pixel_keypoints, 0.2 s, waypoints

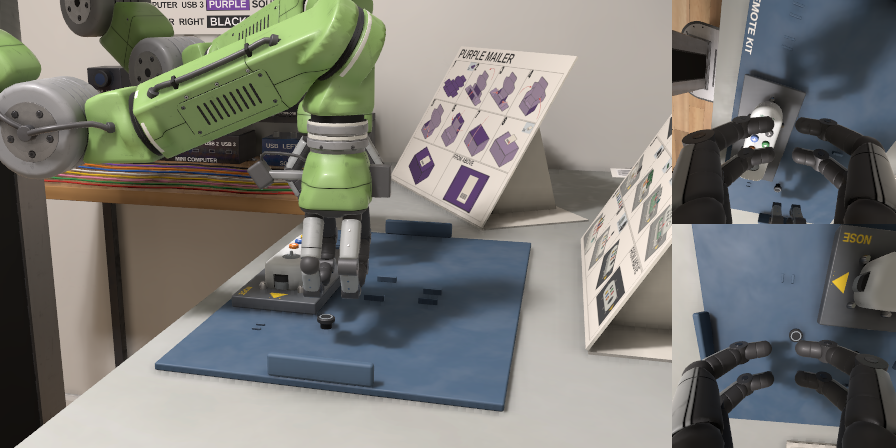R 2 71 831, 0 97 24, 15 -24 96, 22, tips 19 -19 131, 18 19 130, -18 19 130, -18 -19 130. L -1 -22 1031, 0 97 24, 100 0 0, 20, tips 18 18 131, 18 -18 130, -18 -17 130, -18 17 130. Base. Camera 331, -1 -97 -25

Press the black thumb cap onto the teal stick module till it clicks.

R506444517501621518511601516t500501499i500500500m500500500r500500500 L517318545530453545503453545i500500500m500500500r500500500 B500500500
